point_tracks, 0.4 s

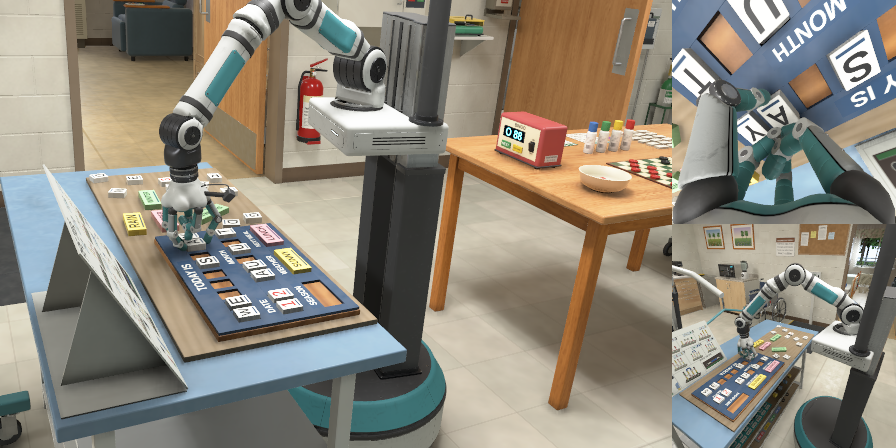R -327 39 1561, -2 92 40, -90 17 -41, 36, tips 0 -39 146, -20 7 93, 11 17 147, -11 16 147, 13 4 122. Base. Camera 684, 7 -93 -37
0: (184.5, 190.0, 1.513)
1: (200.6, 238.1, 1.573)
2: (175.9, 242.6, 1.550)
3: (0.000, -0.039, 0.146)
4: (-0.020, 0.007, 0.093)
5: (0.011, 0.017, 0.147)
6: (-0.011, 0.016, 0.147)
7: (0.013, 0.004, 0.122)
base: (0.000, 0.000, 0.000)

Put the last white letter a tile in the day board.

0: (184.5, 190.8, 1.514)
1: (203.6, 238.3, 1.576)
2: (173.1, 243.9, 1.548)
3: (0.000, -0.045, 0.146)
5: (0.016, 0.021, 0.146)
6: (-0.015, 0.019, 0.147)
7: (0.014, 0.005, 0.121)
